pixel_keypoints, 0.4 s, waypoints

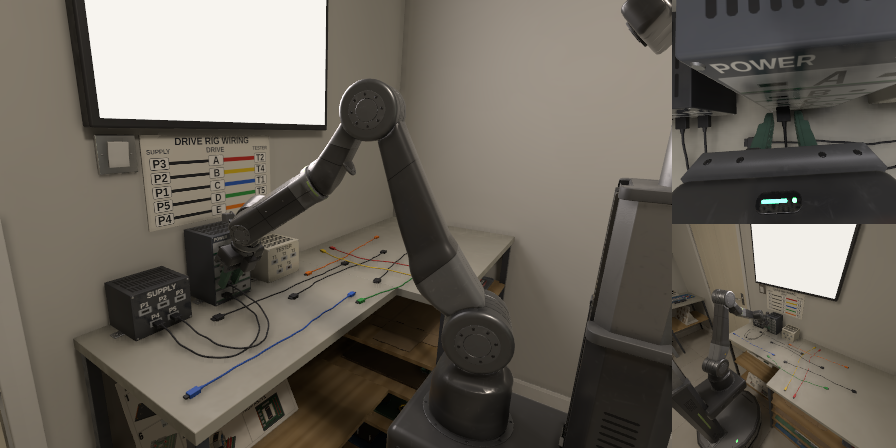R -278 147 973, -43 76 49, 58 -19 80, 29. Base. Camera 459, 2 -97 -25

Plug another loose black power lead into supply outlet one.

R410526495388581497403573496 B500500500
